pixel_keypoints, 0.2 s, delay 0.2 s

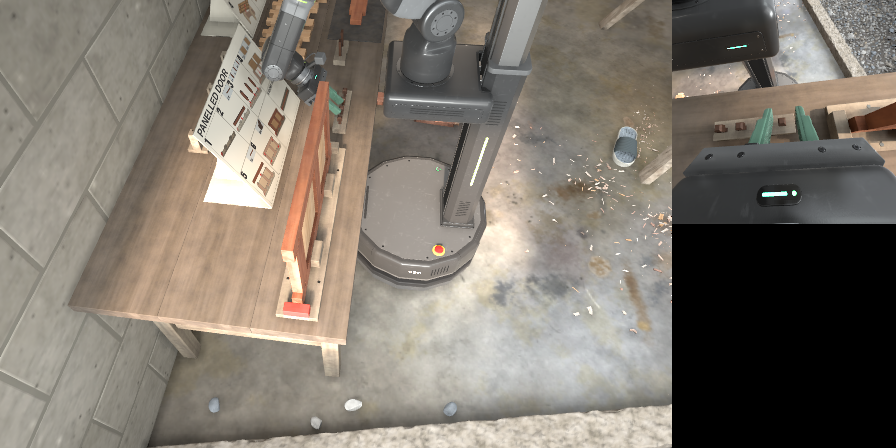R 3 -341 1389, 70 48 52, -17 83 -54, 32. Base. Camera 1849, -2 -55 -83

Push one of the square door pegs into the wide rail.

R472283506504312506501331506 B500500500
